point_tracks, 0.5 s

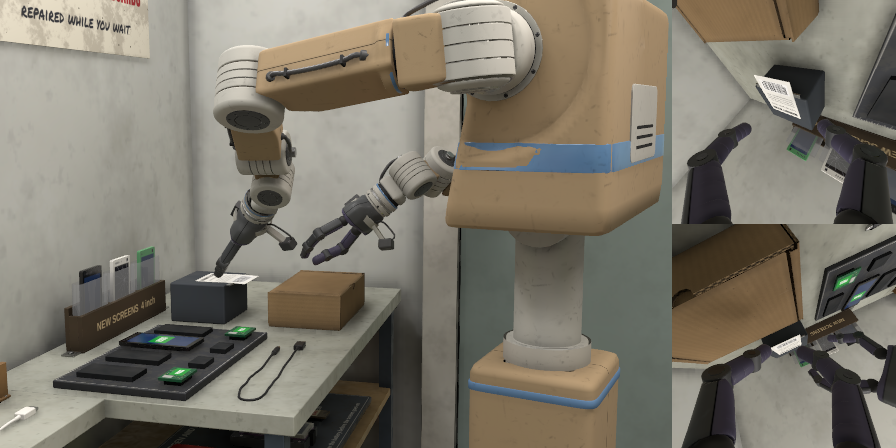R -42 58 1523, -77 62 17, -42 -29 -86, 29, tips 0 -23 146, 0 23 147. L -185 52 1489, -36 51 78, -44 65 -62, 78, tips 0 48 146, 0 -47 147. Base. Camera 398, 0 -99 -14
0: (362.5, 214.0, 1.503)
1: (318.3, 257.6, 1.544)
2: (306.5, 250.8, 1.502)
3: (0.000, -0.023, 0.146)
4: (0.000, 0.023, 0.147)
10: (251.4, 217.8, 1.395)
11: (218.6, 270.2, 1.458)
12: (246.4, 234.2, 1.519)
13: (0.000, 0.048, 0.146)
14: (0.000, -0.047, 0.147)
base: (0.000, 0.000, 0.000)

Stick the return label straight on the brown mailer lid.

0: (361.5, 213.5, 1.503)
1: (317.8, 257.6, 1.544)
2: (305.7, 250.4, 1.502)
4: (0.000, 0.022, 0.146)
10: (258.1, 215.2, 1.380)
11: (241.5, 275.4, 1.446)
12: (252.6, 231.1, 1.504)
14: (0.000, -0.047, 0.146)
base: (0.000, 0.000, 0.001)
